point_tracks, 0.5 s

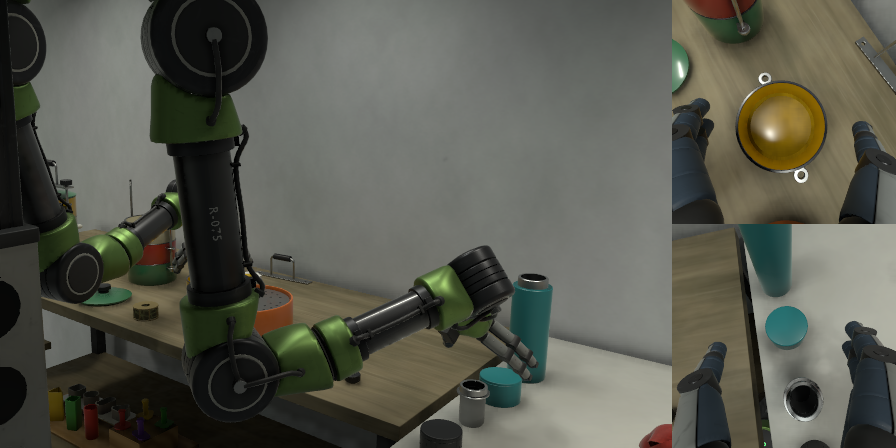R 240 206 1115, 45 63 63, 72 16 -68, 126, tips 0 -75 146, 12 74 147, -12 74 147. L -285 91 1619, -22 69 69, 93 -6 35, 126, tips 0 85 140, 12 -84 141, -12 -84 141. Base. Camera 1322, 2 -98 -21
0: (459.5, 310.4, 1.040)
1: (447.3, 339.7, 1.165)
2: (526.3, 365.7, 1.065)
3: (0.000, -0.075, 0.146)
4: (0.012, 0.074, 0.147)
5: (-0.012, 0.074, 0.147)
10: (217.6, 227.1, 1.536)
11: (243.2, 260.0, 1.645)
12: (180.4, 264.9, 1.594)
13: (0.000, 0.085, 0.140)
14: (0.012, -0.084, 0.141)
15: (-0.012, -0.084, 0.141)
base: (0.000, 0.000, 0.000)

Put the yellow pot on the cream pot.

0: (459.4, 310.3, 1.040)
1: (447.2, 339.6, 1.165)
2: (526.3, 365.7, 1.065)
10: (218.0, 245.4, 1.544)
11: (243.4, 277.0, 1.653)
12: (181.0, 282.3, 1.601)
13: (0.000, 0.078, 0.143)
14: (0.012, -0.080, 0.144)
15: (-0.012, -0.080, 0.143)
